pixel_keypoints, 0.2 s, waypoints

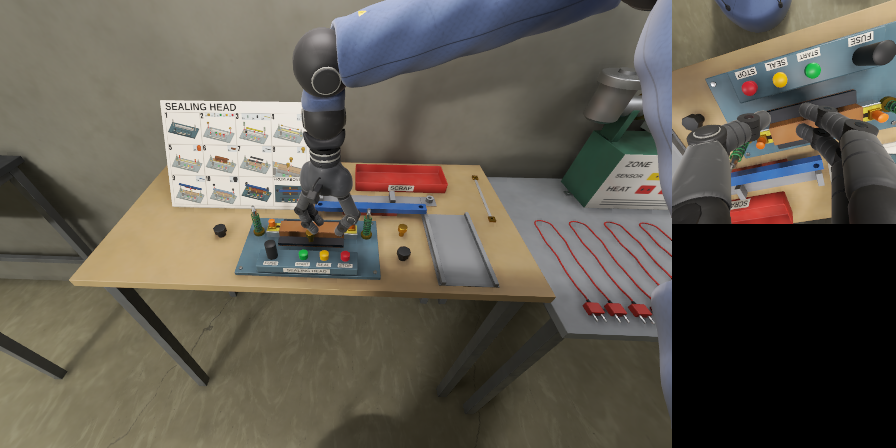R -19 4 688, 1 72 69, -93 -24 27, 35, tips 0 -29 176, 15 29 178, -15 28 178. Base. Head -4 43. Camera 574, 0 -72 -69

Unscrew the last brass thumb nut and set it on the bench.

R474436521485503513469491522t500500500i500500500m500500500 B500500500
